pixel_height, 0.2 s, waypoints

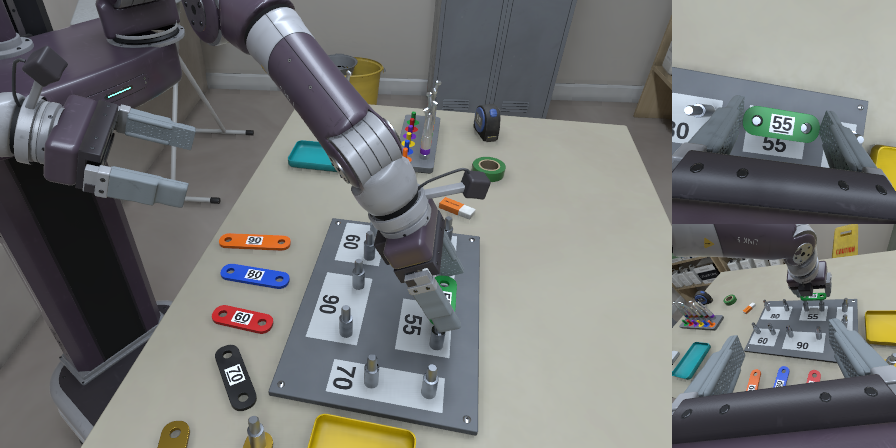R -179 298 482, 91 38 15, 12 9 -99, 94. L 134 473 447, 48 87 -11, -22 1 -97, 84. Camera 557, -1 63 78, 100 2 0

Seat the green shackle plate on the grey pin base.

R179162259500500500500 L446300068500500500490
